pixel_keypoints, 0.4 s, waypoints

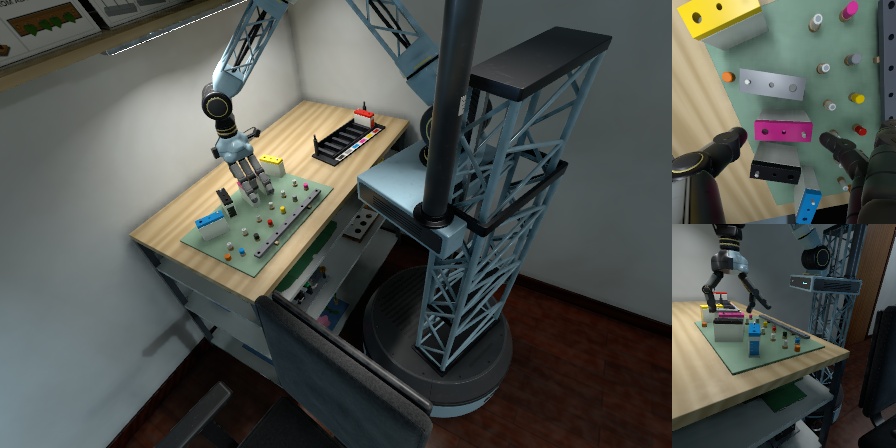R -306 -146 1160, 9 71 70, 64 50 -58, 98, tips 0 -62 176, 30 123 159, 0 59 178, -30 123 159. Base. Camera 1606, -9 -71 -70

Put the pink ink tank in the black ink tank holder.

R400398515403433511418452518t500508500i500502498m500493500r500502498 B500500500
